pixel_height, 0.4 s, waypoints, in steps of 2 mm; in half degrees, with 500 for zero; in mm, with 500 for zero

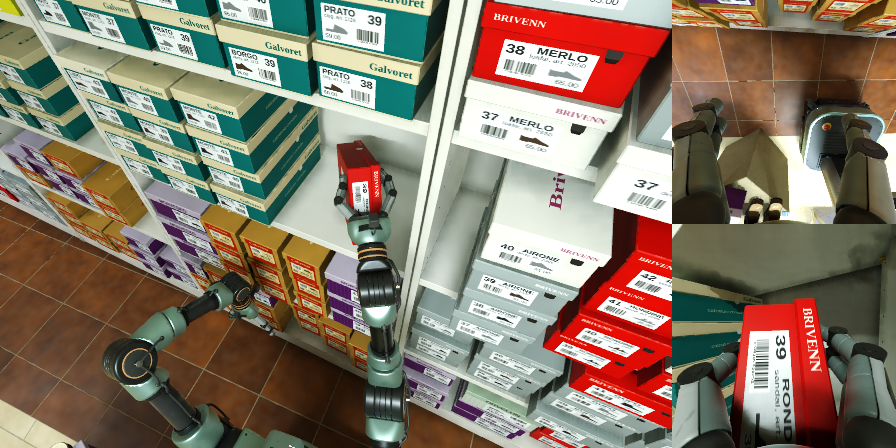R 31 629 613, -7 -35 93, 100 0 7, 62, tips 0 -43 145, 12 37 147, -12 36 146. L -332 1237 568, 0 100 0, 89 0 -45, 126, tips 0 75 145, 12 -74 147, -12 -74 147. Camera 1886, -4 79 62, 100 5 0

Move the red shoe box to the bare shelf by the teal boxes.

R365191611483500499486t500534491i500472493m500472493 L251322325500500500500
